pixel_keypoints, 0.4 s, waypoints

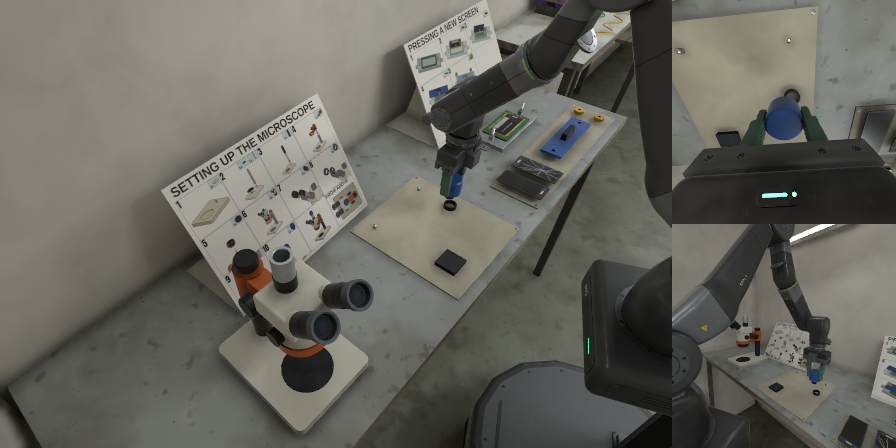R 271 -92 1049, 3 70 71, 67 -54 50, 47. Base. Camera 1564, -3 -70 -72

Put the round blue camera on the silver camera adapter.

R593369347581454358591430363
